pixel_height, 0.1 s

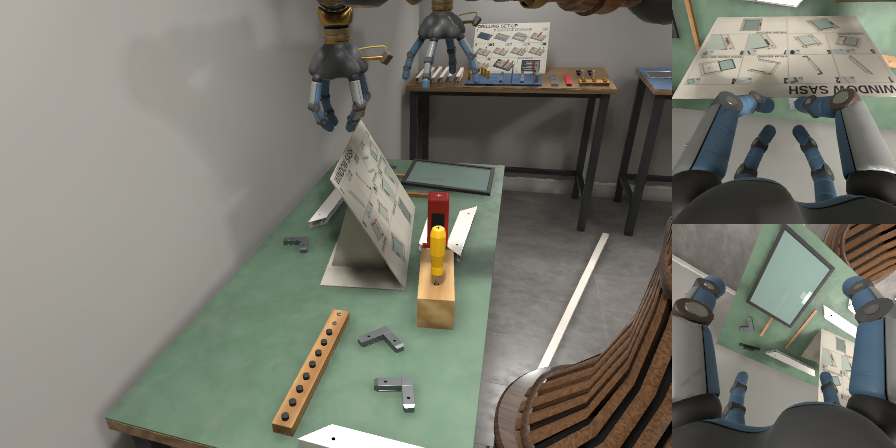R 291 319 1535, 0 100 0, -52 0 -86, 195, tips 0 -110 179, 109 0 179, 0 109 179, -109 0 179. L -7 335 1167, 0 100 0, 55 0 -83, 47, tips 0 35 178, 32 0 178, 0 -32 178, -33 0 177. Base. Camera 653, -3 46 89, 100 6 0

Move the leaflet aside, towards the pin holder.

R439075333500500500500 L341124311499499498504t500502501i504500501m500497501r497500501 B500500500
